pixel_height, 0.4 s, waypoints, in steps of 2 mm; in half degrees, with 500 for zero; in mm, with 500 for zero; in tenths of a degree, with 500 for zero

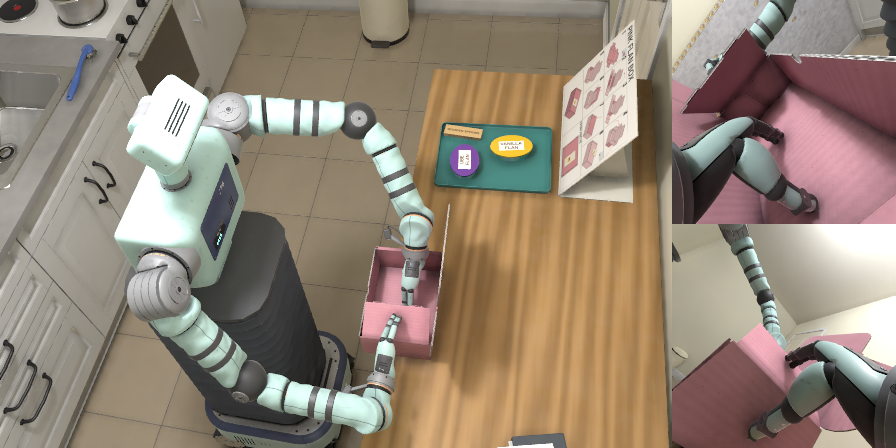R -65 1508 737, 28 56 78, 19 -83 52, 81, tips 13 -10 103, 18 92 103, 4 89 105. L -20 1580 887, 0 100 -2, 18 2 98, 81, tips 13 7 103, 18 -89 104, 4 -90 105. Base. Camera 2454, -11 81 58, 99 13 0

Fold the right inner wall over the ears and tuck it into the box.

R393335470493496503500t500500500i500497501m499499501 L409294433503500500499t500499501i500500500m501505502 B500500500
